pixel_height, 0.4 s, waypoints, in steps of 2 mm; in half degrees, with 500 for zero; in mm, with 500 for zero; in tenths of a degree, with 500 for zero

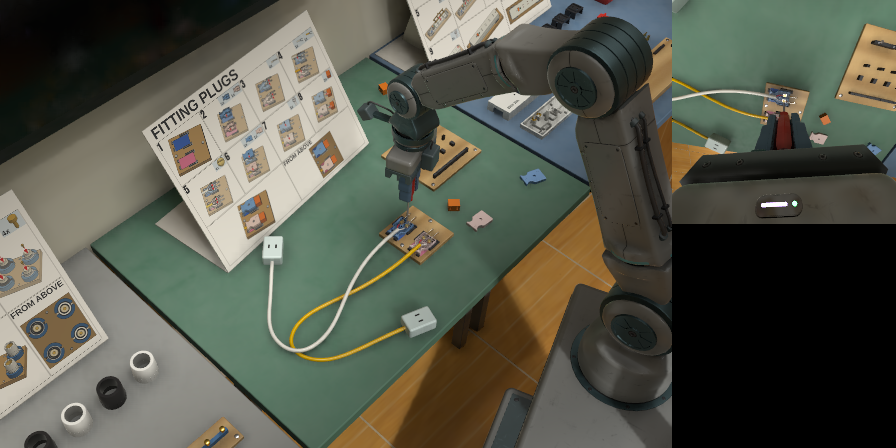R 103 1057 982, 0 100 0, 46 0 89, 20. Base. Camera 1932, -2 76 65, 100 2 0

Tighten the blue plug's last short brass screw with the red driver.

R407189437500388500494
